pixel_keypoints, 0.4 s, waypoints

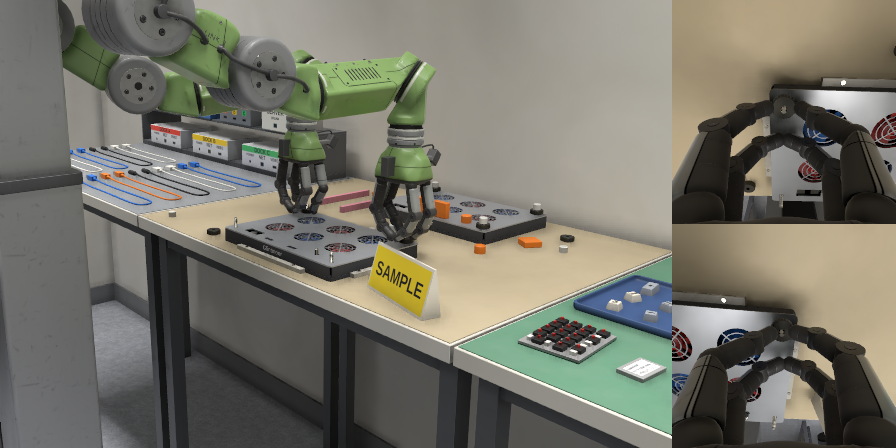R 110 16 1236, -2 97 24, 74 18 -65, 10, tips 18 -13 144, 18 13 145, -18 6 143, -18 -6 143. L -70 -34 1433, -3 97 25, 66 20 -72, 19, tips 19 17 147, 18 -18 147, -18 -6 143, -18 6 143. Base. Camera 382, 1 -97 -26

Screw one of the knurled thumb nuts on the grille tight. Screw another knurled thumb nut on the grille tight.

R563409505557511506562515507t500507497i500484493m500493497r500507497 L464380505463473507460469503t500487495i500519493m500507496r500494497
